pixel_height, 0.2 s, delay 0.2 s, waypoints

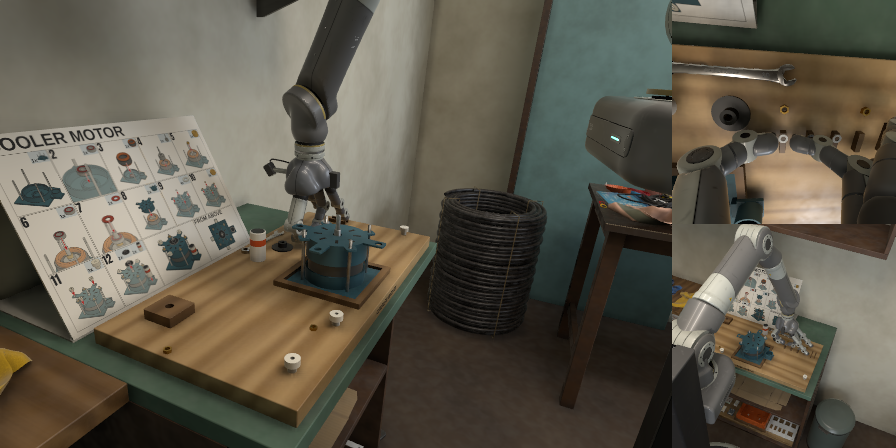R -37 343 873, 3 100 8, 42 -8 91, 12, tips 0 -19 157, 30 125 157, 0 17 160, -30 121 160. Camera 379, 2 34 94, 100 -6 0

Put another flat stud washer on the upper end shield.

R308235037500500499494t500505501i500500500m500495500r500504496
